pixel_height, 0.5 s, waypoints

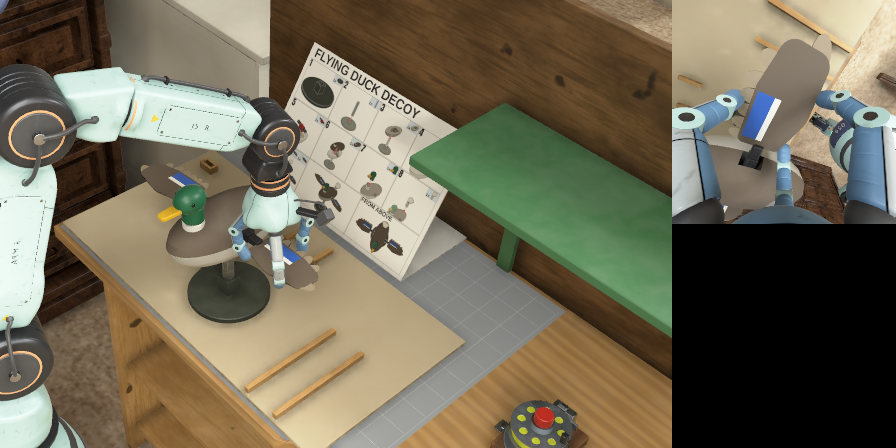R -38 1072 1114, 5 100 -5, -77 1 -63, 86, tips 0 -56 146, 43 22 147, -42 24 146. Base. Camera 1268, 4 66 75, 100 -6 0

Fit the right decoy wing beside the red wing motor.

R275265188505500506485t499510500i498496500m503492499 B500500500
